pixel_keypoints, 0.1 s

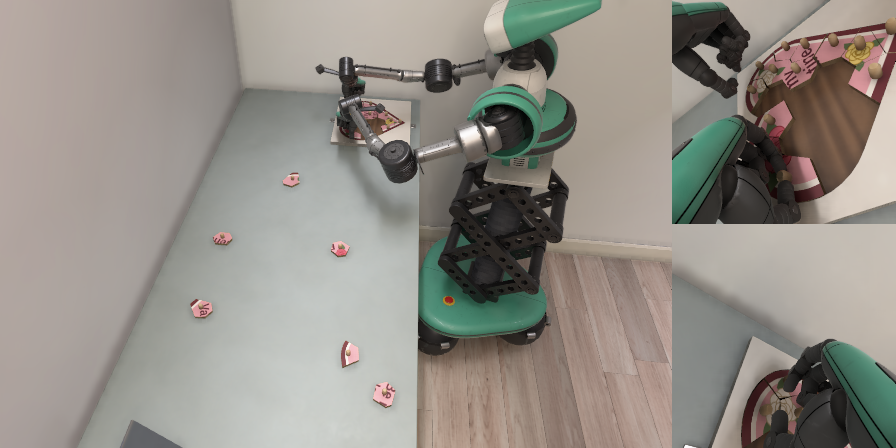R 51 -466 1995, 0 71 71, 29 -68 67, 11, tips 18 28 106, 18 65 108, 6 43 74, -10 40 66, -22 39 60. L 56 -321 1901, -2 71 70, 2 70 -71, 1, tips 18 -34 106, 18 -57 108, 7 -44 66, -10 -41 60, -21 -40 54. Base. Camera 1942, 0 -71 -70

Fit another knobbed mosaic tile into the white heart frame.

Rt500500500i500500500m500500500r500500500l500500500 L515326501514369503514367499t500497499i500503499m500500500r500500500l501500501 B500500500
